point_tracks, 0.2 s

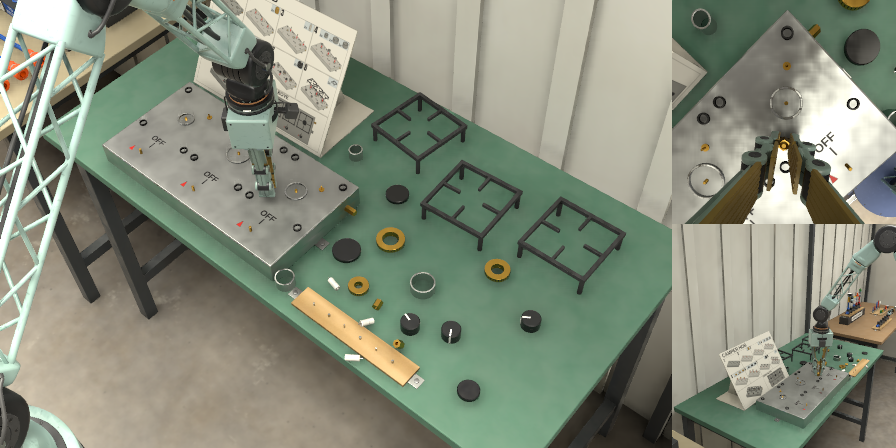R -145 -84 1821, 6 63 78, -7 78 -62, 13. Camera 1435, -6 -63 -78
0: (258.2, 142.8, 1.728)
1: (266.8, 176.9, 1.832)
2: (264.8, 188.9, 1.811)

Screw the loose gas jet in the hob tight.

0: (264.4, 138.0, 1.719)
1: (272.0, 174.9, 1.818)
2: (271.3, 182.1, 1.806)
